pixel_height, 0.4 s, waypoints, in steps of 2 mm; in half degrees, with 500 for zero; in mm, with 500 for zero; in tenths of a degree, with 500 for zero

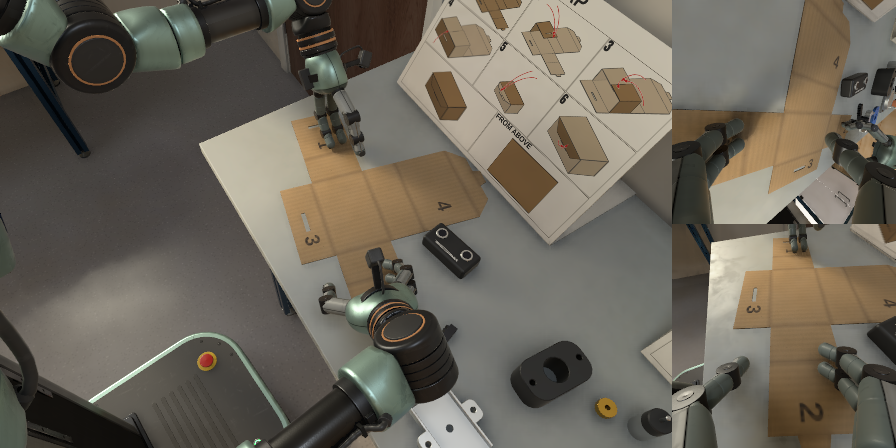R 30 676 316, -20 70 68, 96 -1 29, 75, tips 0 -47 145, 12 45 147, -12 45 146. L 11 652 560, 27 79 -55, 35 -62 -70, 88, tips 0 54 146, 12 -51 146, -12 -51 146. Base. Camera 1500, -1 85 52, 100 1 0

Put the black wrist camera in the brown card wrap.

R355287409499495501501t500499500i500501500m500501500 L334147421500494500503t500500499i500497501m500497501 B500500500
